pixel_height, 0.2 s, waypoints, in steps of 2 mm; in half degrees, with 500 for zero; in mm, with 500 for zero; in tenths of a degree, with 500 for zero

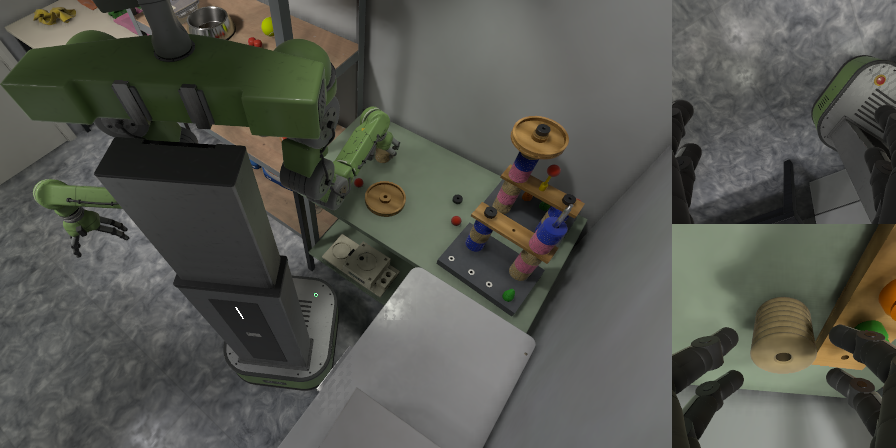R 137 1132 1061, 17 91 39, -91 0 41, 65, tips 19 -40 146, 18 41 147, -18 41 146, -18 -41 146. L -792 1100 658, 0 100 0, 91 0 40, 126, tips 18 74 147, 18 -74 147, -18 -74 147, -18 74 147. Base. Camera 1942, -3 84 54, 100 3 0

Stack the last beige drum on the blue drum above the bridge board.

R381152394500500500499t500500500i500500500m500500500 L100240421
